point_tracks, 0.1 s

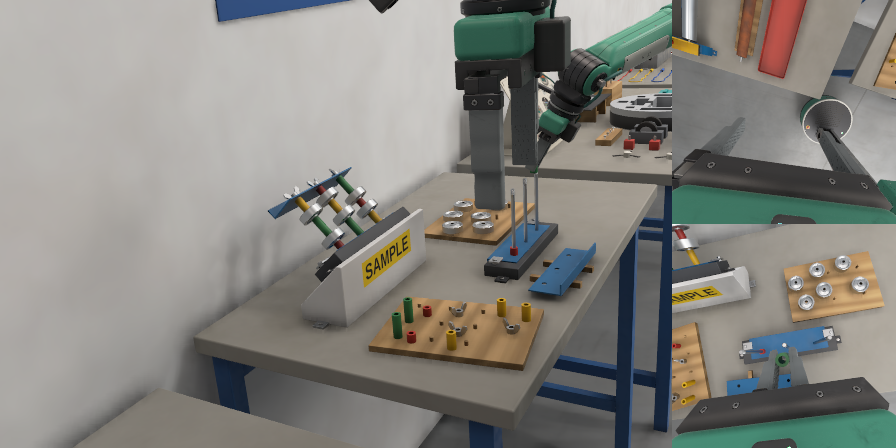R 409 -126 1500, -31 79 53, 53 -32 79, 15. L 136 -43 573, 10 94 32, 43 -33 84, 110. Base. Camera 611, -10 -94 -32
0: (560.4, 111.3, 1.436)
1: (530.3, 164.2, 1.486)
2: (535.6, 159.8, 1.514)
10: (503.7, 11.1, 0.534)
11: (524.9, 148.2, 0.628)
12: (487.3, 193.3, 0.519)
base: (0.000, 0.000, 0.000)

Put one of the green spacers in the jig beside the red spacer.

0: (555.7, 112.5, 1.443)
1: (527.0, 164.2, 1.498)
2: (530.1, 161.7, 1.514)
10: (504.2, 10.9, 0.534)
11: (525.2, 148.1, 0.628)
12: (487.7, 193.1, 0.518)
